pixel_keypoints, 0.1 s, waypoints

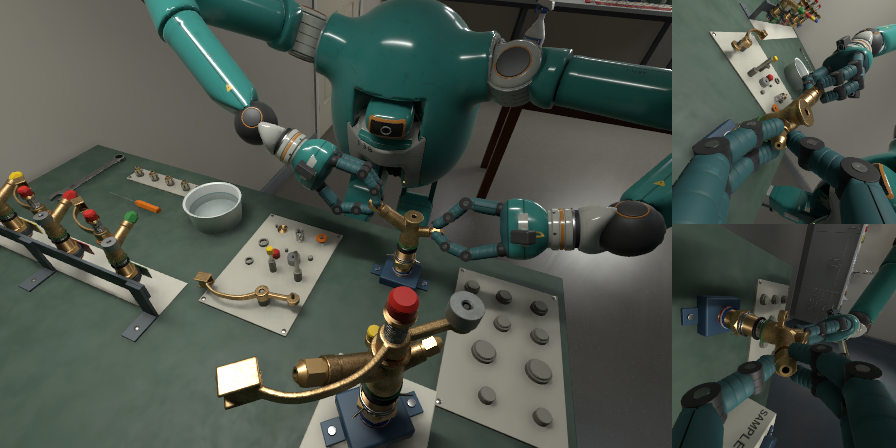R 59 -37 581, 82 57 2, 48 -68 -55, 9, tips 0 -14 145, 12 12 146, -12 12 146. L 173 10 556, -87 2 49, -5 -100 -6, 2, tips 0 10 145, 12 -8 146, -12 -11 146. Base. Camera 537, 2 -73 -69

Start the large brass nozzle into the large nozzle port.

R478404500534465500537461494t500510496i500495499m500494498 L688512510606502513605514494t500492496i500507497m500506498 B501500500
